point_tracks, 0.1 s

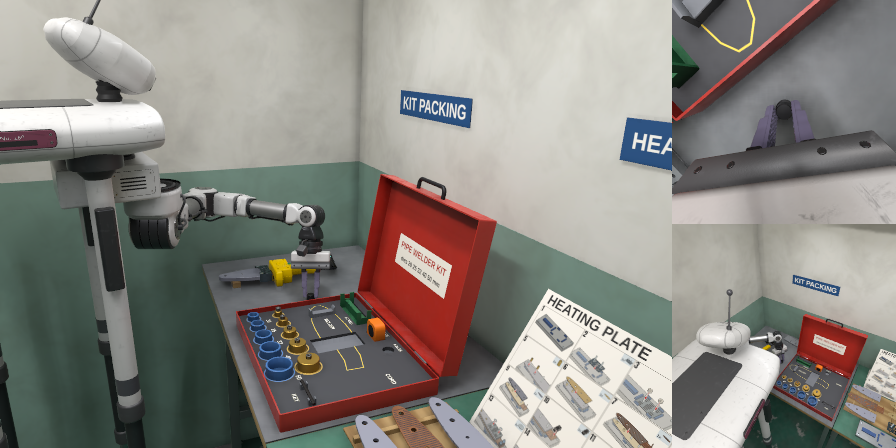R -74 200 1513, -1 100 6, -100 -1 2, 22. Base. Camera 676, 1 -95 -30
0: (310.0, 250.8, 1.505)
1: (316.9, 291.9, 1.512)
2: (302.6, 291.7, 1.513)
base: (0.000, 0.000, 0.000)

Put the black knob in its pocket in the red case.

0: (310.1, 247.6, 1.501)
1: (313.3, 288.8, 1.508)
2: (306.4, 288.7, 1.509)
